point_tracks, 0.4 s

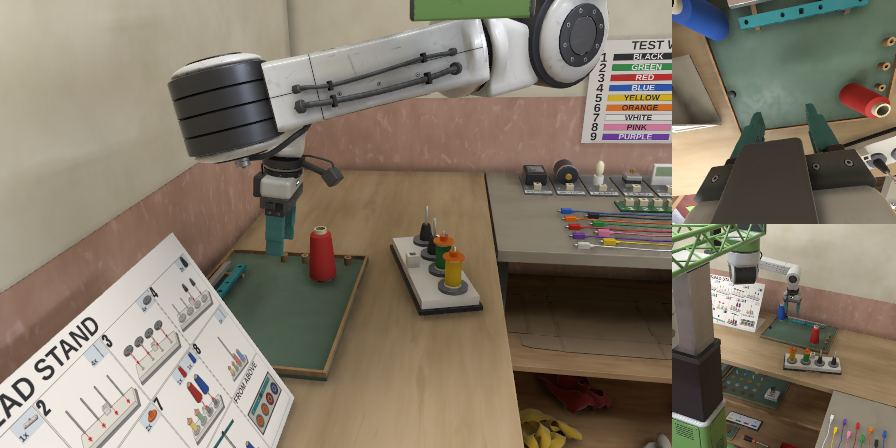R -96 27 958, -8 92 40, 18 -38 91, 60. Base. Camera 548, -4 -92 -38
0: (282.1, 172.6, 0.910)
1: (272.9, 248.6, 0.921)
2: (285.4, 229.9, 0.994)
base: (0.000, 0.000, 0.000)

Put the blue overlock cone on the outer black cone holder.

0: (219.5, 180.4, 0.868)
1: (208.2, 259.6, 0.879)
2: (225.9, 239.3, 0.952)
